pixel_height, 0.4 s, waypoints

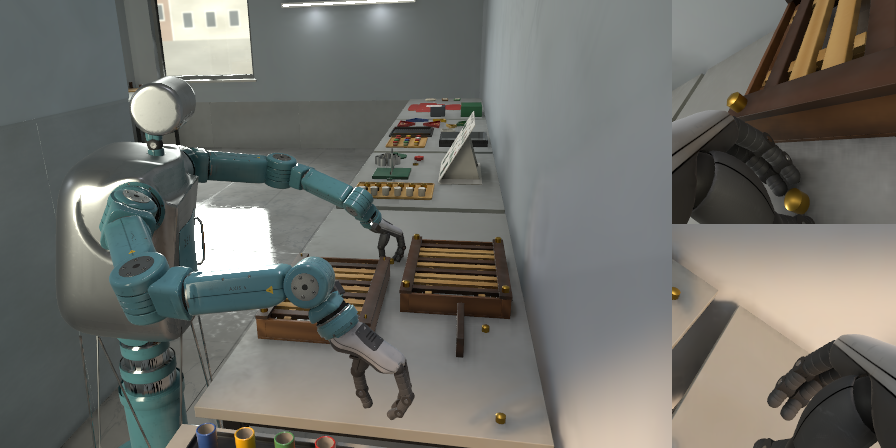R 49 552 746, 0 100 1, 90 0 -44, 28, tips 15 25 124, 24 68 125, 6 68 125. L 142 671 1607, 0 100 1, -84 0 -55, 28, tips 15 -25 125, 24 -68 125, 6 -68 126. Base. Camera 686, -1 33 95, 100 4 0

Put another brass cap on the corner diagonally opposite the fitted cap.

R380403134500500500501t500499500i500501500m500500500 L390258013499500499483t500492499i500507500m500509499 B500500500
